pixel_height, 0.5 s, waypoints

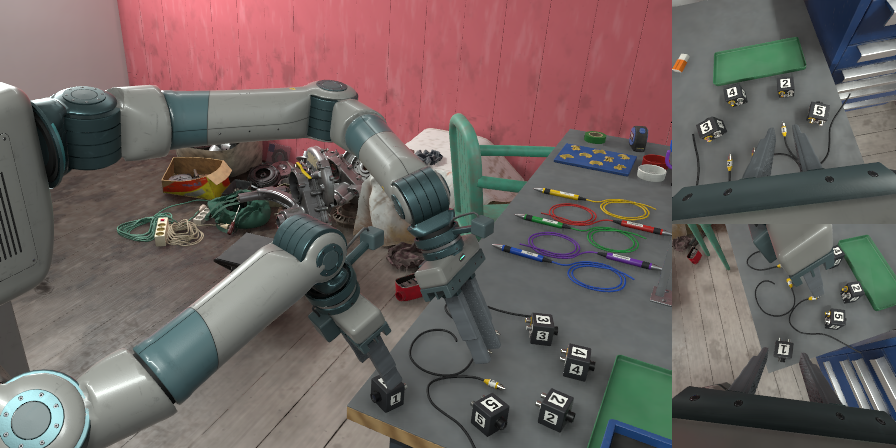R 64 623 737, 36 90 25, 55 1 -84, 58. L 234 635 792, 41 87 -28, -55 -1 -84, 31. Camera 705, 0 47 88, 100 -1 0

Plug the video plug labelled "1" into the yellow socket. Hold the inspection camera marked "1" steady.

R378367075498500501500 L487347069500502500500
